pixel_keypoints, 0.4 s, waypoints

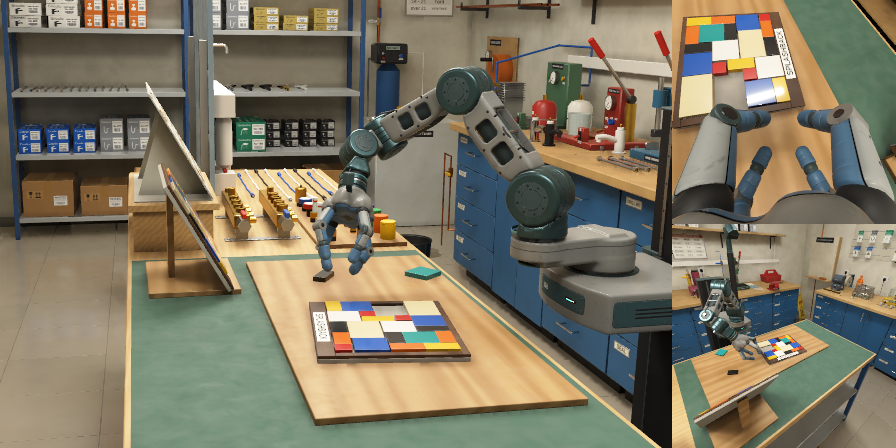R 9 72 1860, -15 88 -45, -67 25 70, 55, tips 0 -37 157, 37 0 157, 0 37 157, -38 0 157. Base. Camera 563, 1 -98 -22

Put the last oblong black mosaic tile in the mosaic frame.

R502467548497535552482545548t500503500i495500499m500495499r505500499 B500500500
